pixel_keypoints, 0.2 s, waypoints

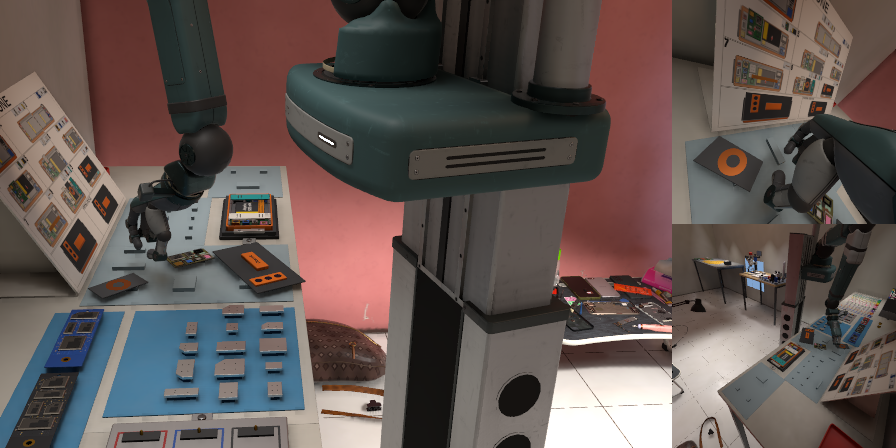R -307 51 1150, -18 94 29, -65 -33 68, 17, tips 17 25 106, 17 70 108, 6 44 74. Base. Camera 527, 3 -93 -38

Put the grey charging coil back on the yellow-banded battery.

R297454473296569473284557471t500500500i500500500m500500499 B500500500
